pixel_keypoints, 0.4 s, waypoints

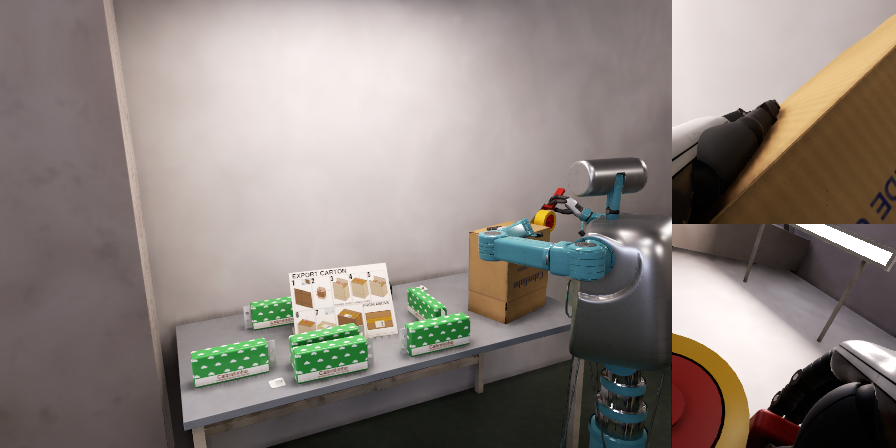R 1036 -93 2174, -65 -8 76, -42 -79 -44, 17, tips 15 27 124, 23 57 125, 6 61 125. L 710 100 1934, 4 76 65, 25 62 -75, 29, tips 55 -104 74, 27 -143 96, 5 -153 102. Base. Camera 1607, -5 -98 -21

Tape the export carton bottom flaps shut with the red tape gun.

R736458487711459487709455489t512531488i498491497m499484492 L669504502666540503662533498t500499500i500500500m500512512 B500500500
